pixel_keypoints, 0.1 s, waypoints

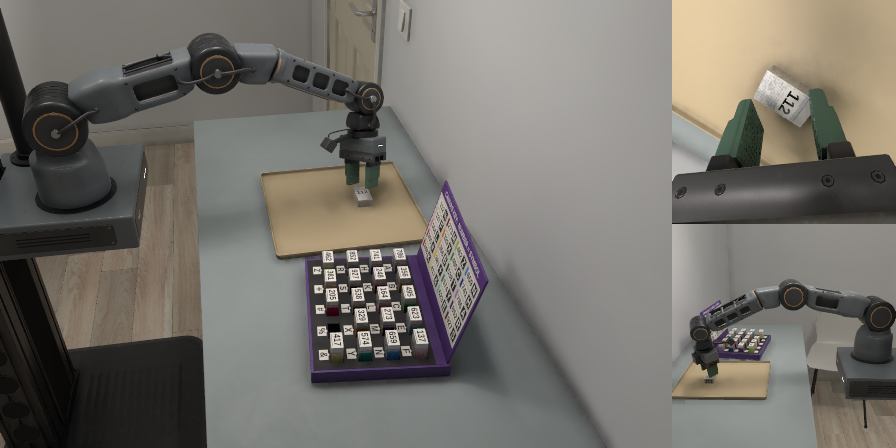R 60 -100 1415, 0 95 30, -77 -19 61, 43. Base. Camera 804, 2 -81 -59

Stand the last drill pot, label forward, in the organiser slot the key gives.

R526354512537434505512432498 B500500500
